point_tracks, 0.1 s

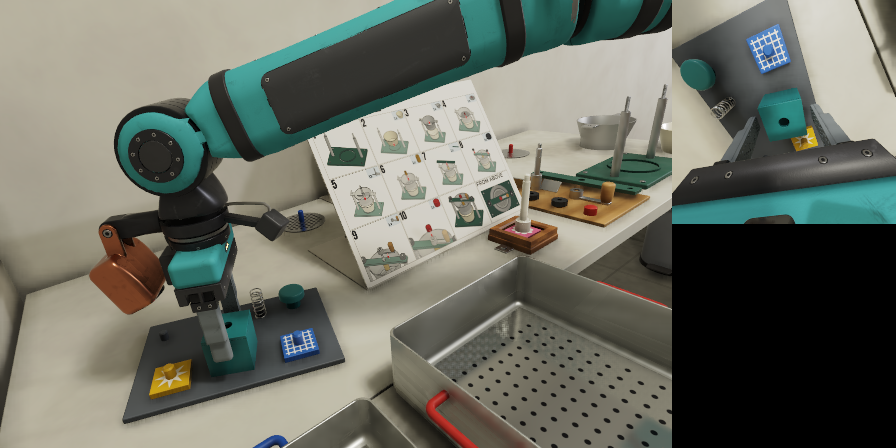R -133 126 469, 12 91 40, 12 39 -91, 72. Camera 343, -11 -91 -40
0: (200.6, 238.2, 0.420)
1: (230.8, 304.2, 0.511)
2: (219.9, 352.4, 0.427)

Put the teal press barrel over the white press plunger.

0: (201.5, 240.8, 0.422)
1: (231.4, 306.1, 0.512)
2: (220.7, 354.6, 0.428)
